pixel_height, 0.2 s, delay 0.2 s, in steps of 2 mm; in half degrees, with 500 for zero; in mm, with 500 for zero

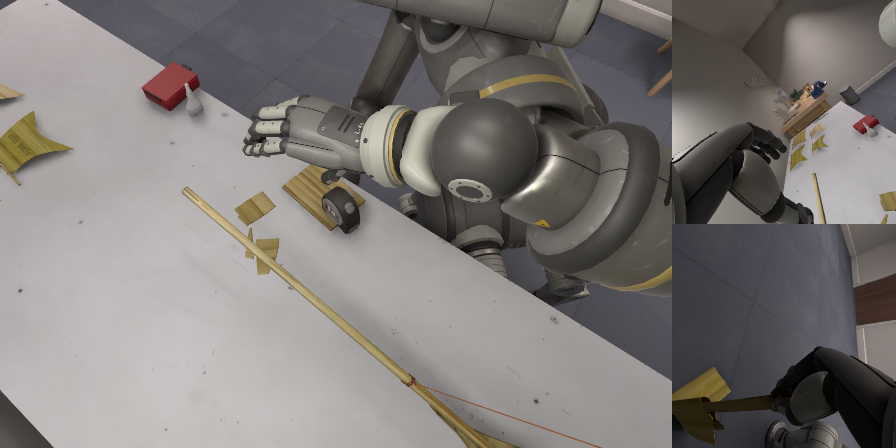R 20 1223 651, 46 89 -9, -24 22 94, 0, tips 13 34 104, 18 42 105, 3 42 105, -10 38 102, -23 40 92. L -35 373 292, -41 89 20, 80 45 -39, 66, tips 12 0 104, 18 -79 105, 4 -78 106, -11 -79 102, -23 -80 90. Camera 1466, 1 87 49, 100 -1 0

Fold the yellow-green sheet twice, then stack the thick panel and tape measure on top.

R341236121500535500500t502530483i496475483m501484489r500500500l500500500 L297152546500500500501i500500500m500500500r500500500l500500500
